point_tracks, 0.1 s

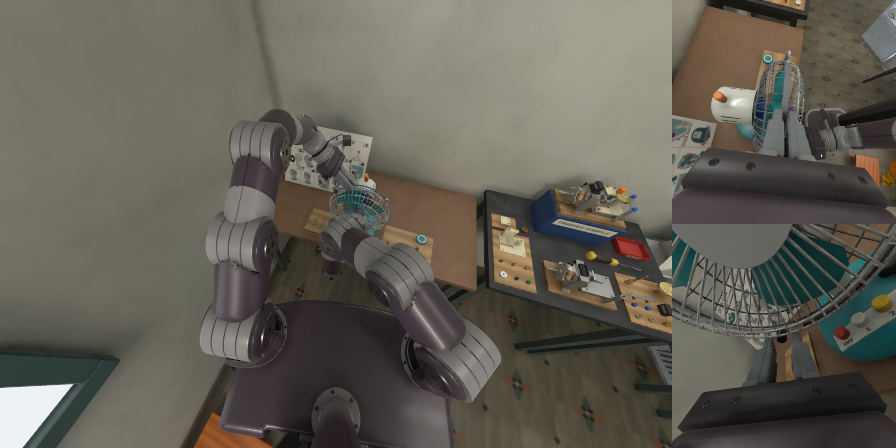R -4 -3 926, 4 -68 73, 68 56 48, 24. L 43 -132 751, 60 60 53, -32 79 -53, 8. Base. Camera 898, 0 -55 -84
0: (332.6, 244.0, 0.839)
1: (330.3, 219.2, 0.916)
2: (337.6, 225.2, 0.937)
10: (325.4, 156.5, 0.687)
11: (346.7, 186.4, 0.743)
12: (349.1, 180.6, 0.758)
base: (0.000, 0.000, 0.000)

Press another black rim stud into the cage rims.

0: (332.2, 244.3, 0.837)
1: (329.5, 219.2, 0.913)
2: (337.7, 225.9, 0.937)
10: (324.9, 156.5, 0.687)
11: (346.5, 185.6, 0.745)
12: (348.2, 181.5, 0.756)
